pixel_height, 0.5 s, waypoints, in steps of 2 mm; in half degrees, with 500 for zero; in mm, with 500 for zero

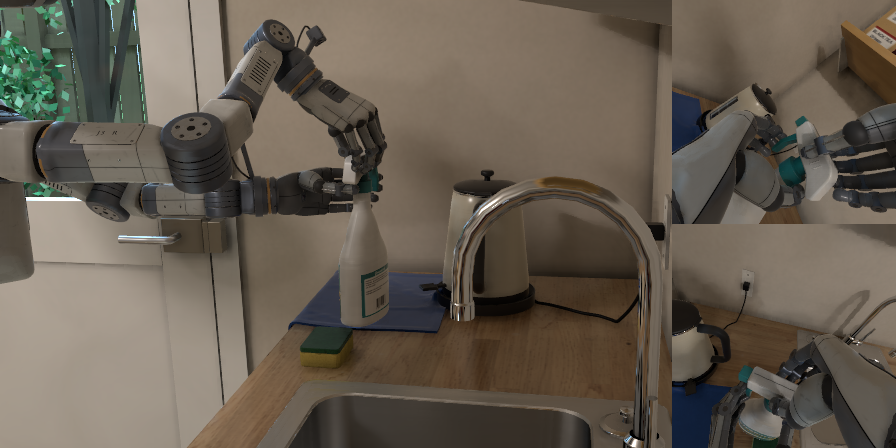R 31 222 1303, 18 94 29, 86 0 -51, 19, tips 14 27 124, 21 61 125, 4 61 125, -13 61 121, -28 58 109. L 28 266 1315, 86 1 -51, -51 -1 -86, 60, tips 15 -13 125, 21 -88 125, 4 -86 126, -12 -80 122, -27 -82 109. Camera 1443, -1 24 97, 100 5 0

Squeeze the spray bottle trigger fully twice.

R361156612500500500486t503524492i500486495m500493497r500498499 L360184589500500500469t503464491i500529496m500517497r500506500l500506500
